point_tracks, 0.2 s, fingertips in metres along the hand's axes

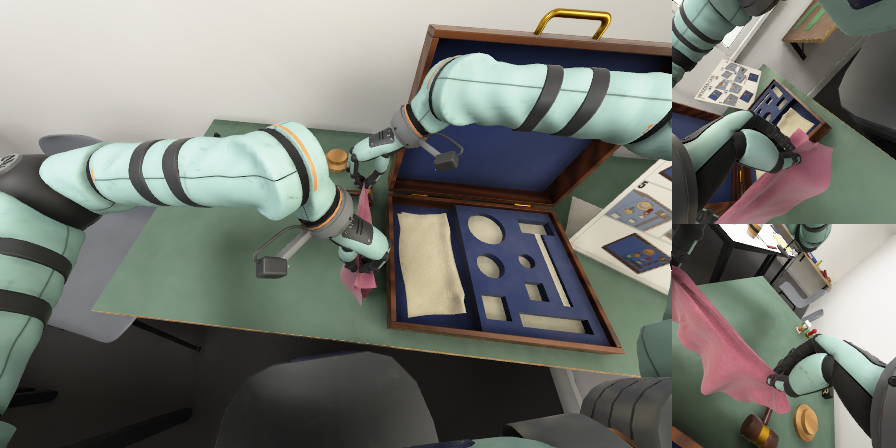R 55 -83 440, -4 52 85, -99 -11 2, 0, tips 18 33 104, 18 46 105, 4 42 102. L 36 65 349, -4 52 85, -99 -11 3, 1, tips 16 -31 105, 18 -44 104, 3 -46 104. Base. Head -7 44. Camera 488, 3 -52 -85
0: (374.3, 126.4, 0.338)
1: (367.8, 181.2, 0.440)
2: (357.7, 180.1, 0.441)
3 thumb: (0.018, 0.033, 0.104)
4 index: (0.018, 0.046, 0.105)
5 middle: (0.004, 0.042, 0.102)
10: (371.7, 224.6, 0.247)
11: (351.5, 263.6, 0.349)
12: (364.9, 265.2, 0.349)
13 thumb: (0.016, -0.031, 0.105)
14 index: (0.018, -0.044, 0.104)
15 middle: (0.003, -0.046, 0.104)
base: (0.000, 0.000, 0.000)
head: (-0.125, 0.769)

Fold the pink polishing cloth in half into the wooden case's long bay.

0: (400.1, 129.8, 0.341)
1: (388.1, 183.4, 0.443)
2: (378.0, 182.4, 0.444)
3 thumb: (0.018, 0.036, 0.103)
4 index: (0.018, 0.042, 0.103)
10: (406.1, 228.8, 0.251)
11: (377.1, 266.1, 0.354)
12: (389.8, 267.6, 0.353)
13 thumb: (0.017, -0.036, 0.104)
14 index: (0.018, -0.042, 0.103)
15 middle: (0.003, -0.042, 0.103)
